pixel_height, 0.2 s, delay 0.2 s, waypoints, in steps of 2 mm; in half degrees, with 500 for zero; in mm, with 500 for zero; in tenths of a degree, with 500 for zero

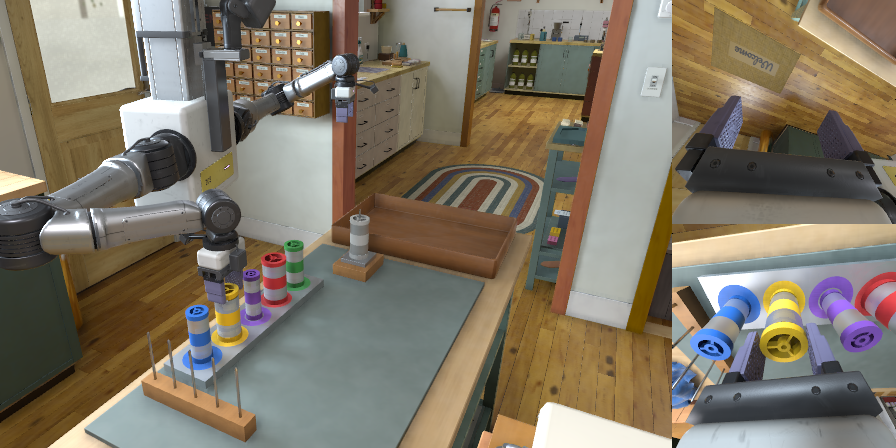R -225 547 913, 0 100 0, 39 0 92, 52. L 34 378 1817, 0 100 0, -21 0 -98, 94. Base. Camera 1513, 0 40 92, 100 0 0

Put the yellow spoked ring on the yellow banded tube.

R225290481500501500515 B500500500
